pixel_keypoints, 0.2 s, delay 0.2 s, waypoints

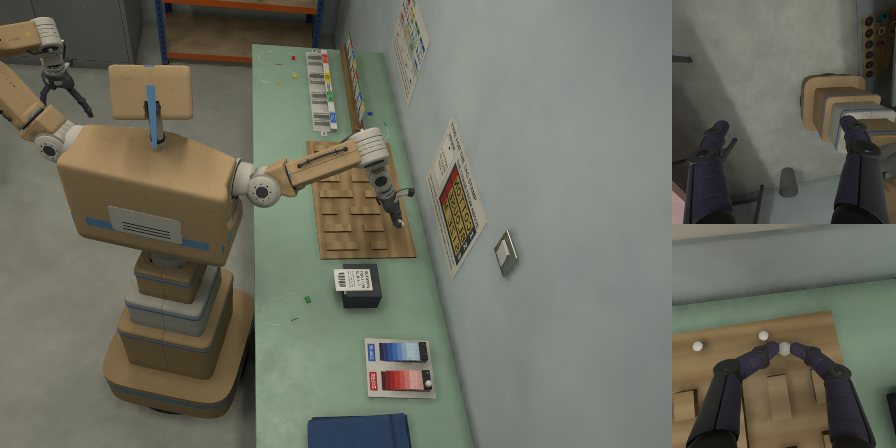R 214 -13 1888, 36 59 72, -8 79 -61, 10, tips 0 -13 146, 0 14 147. L -846 -363 1758, -15 60 79, 98 22 2, 126, tips 0 75 146, 0 -74 147. Base. Camera 1528, 15 -60 -79

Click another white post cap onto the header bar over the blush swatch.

R557494469568527466567534469t500506498i500490496 L222281500254334500209319500 B500500500
